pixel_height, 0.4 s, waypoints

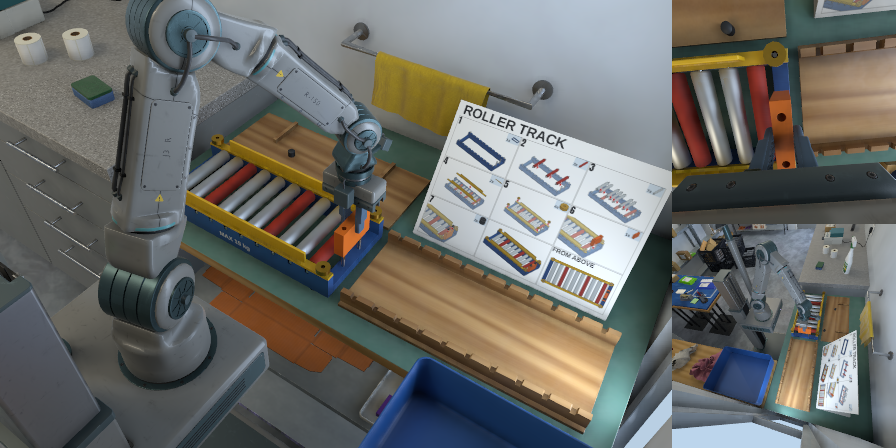R 43 791 805, 1 100 0, 83 0 -56, 21. Base. Camera 912, 1 70 71, 100 -1 0

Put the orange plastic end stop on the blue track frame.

R351238075500500500479 B500500500
